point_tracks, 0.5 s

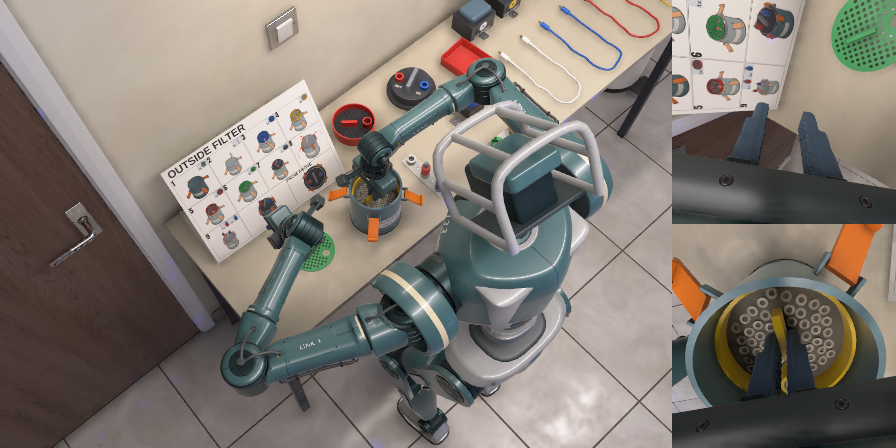R 96 -76 1750, 5 44 89, -64 -68 37, 7. L -137 21 1605, -36 4 93, 56 81 18, 30. Base. Camera 1655, -5 -44 -90
0: (373.4, 167.9, 1.643)
1: (376.9, 196.1, 1.745)
2: (369.8, 188.9, 1.755)
10: (291.1, 230.3, 1.494)
11: (281.7, 240.8, 1.610)
12: (269.3, 223.2, 1.601)
base: (0.000, 0.000, 0.000)

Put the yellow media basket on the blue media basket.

0: (373.4, 172.5, 1.662)
1: (375.9, 199.5, 1.766)
2: (370.7, 194.3, 1.773)
10: (291.2, 230.4, 1.494)
11: (281.7, 240.8, 1.610)
12: (269.2, 223.2, 1.601)
